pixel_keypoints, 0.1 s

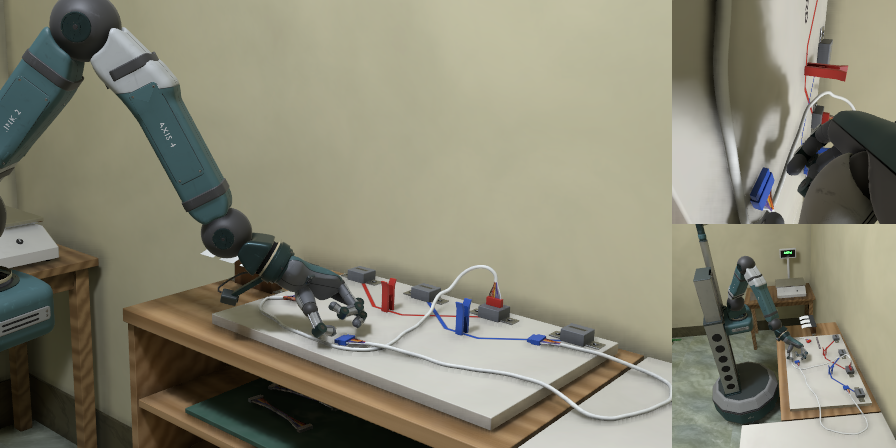R 19 163 1304, 53 76 -38, 71 -15 69, 24, tips 16 20 107, 16 74 108, 6 43 75. Base. Camera 505, 2 -97 -24

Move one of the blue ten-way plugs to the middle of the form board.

R475580503503679502525667504t501500501i500500500m500500500 B500500500
